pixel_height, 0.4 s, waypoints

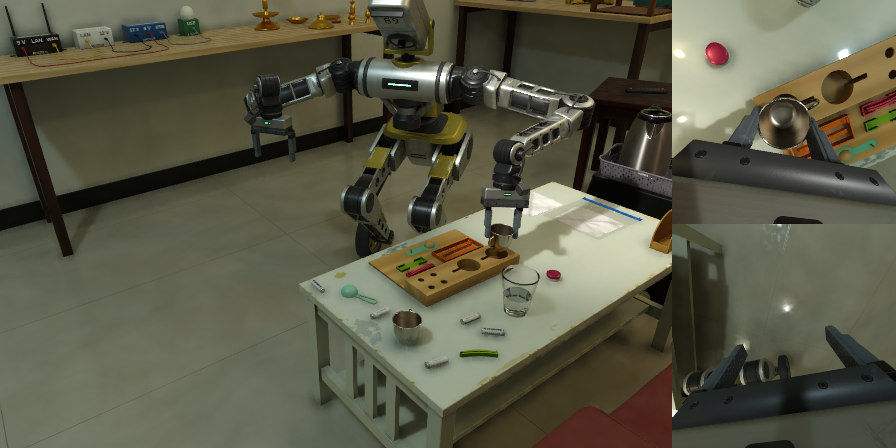R -203 572 1530, 0 100 0, -90 0 43, 110. L 405 687 1215, -5 97 -23, -100 -4 6, 59. Base. Camera 780, -2 47 88, 100 3 0

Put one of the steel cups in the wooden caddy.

R274154208 L498235087496518497492 B500500500
